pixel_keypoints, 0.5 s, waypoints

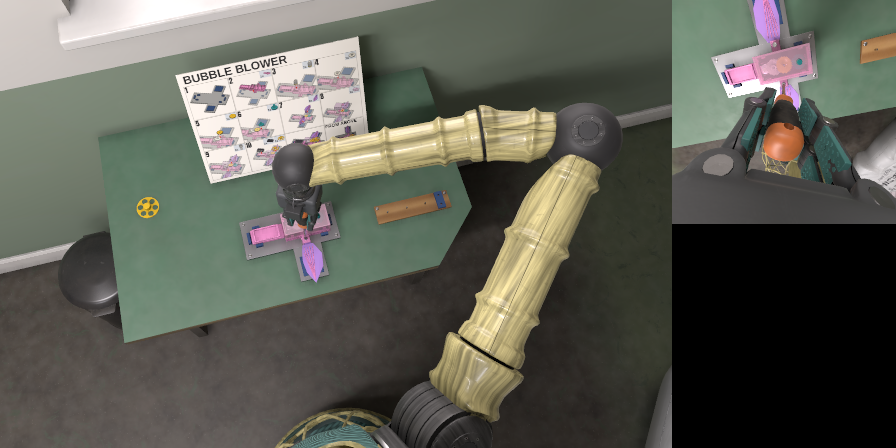R -72 -19 1283, 0 35 94, 97 24 -9, 30. Base. Camera 2141, 0 -35 -94

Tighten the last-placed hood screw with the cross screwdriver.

R462453501460475504470496499 B500500500
